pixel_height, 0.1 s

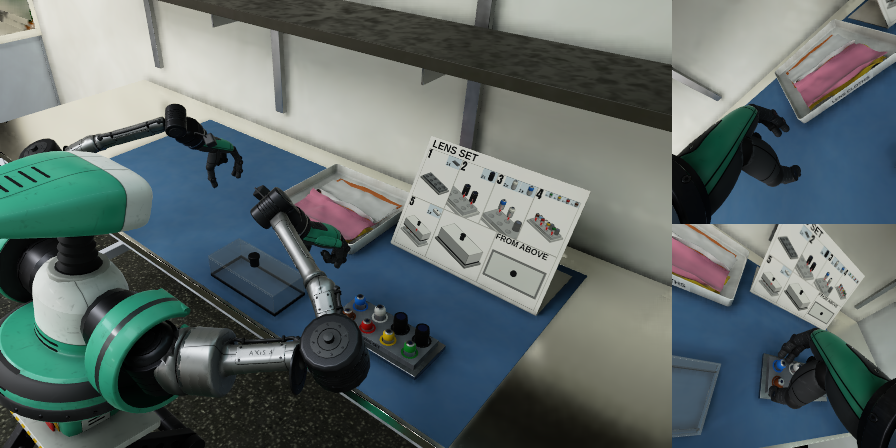R -31 763 986, 4 100 3, 87 -5 49, 45, tips 15 17 125, 24 77 125, 6 77 125, -10 40 66, -21 39 60. L -294 743 1338, 2 100 2, -67 3 -74, 55, tips 15 -12 125, 24 -82 126, 6 -82 125, -10 -40 66, -21 -39 60. Base. Camera 906, 0 55 83, 100 0 0

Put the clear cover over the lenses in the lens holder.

R305257143500495501499t500500500i500500500m500500500r500500500l500500499 L217172166499493501502t500501500i500499500m500499500r500500499l500500500 B500500500
